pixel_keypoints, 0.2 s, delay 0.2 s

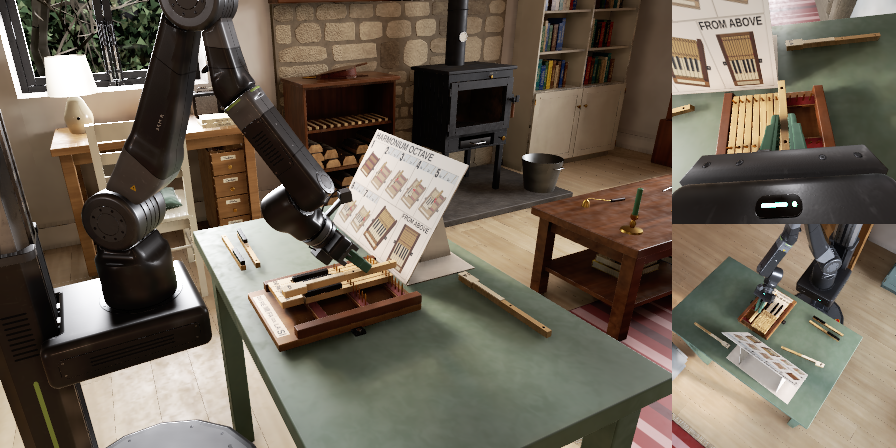R 56 84 1051, 66 52 54, 42 34 -84, 11. Base. Camera 581, -3 -92 -39

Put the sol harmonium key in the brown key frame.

R487520503523560499528566507 B500500500
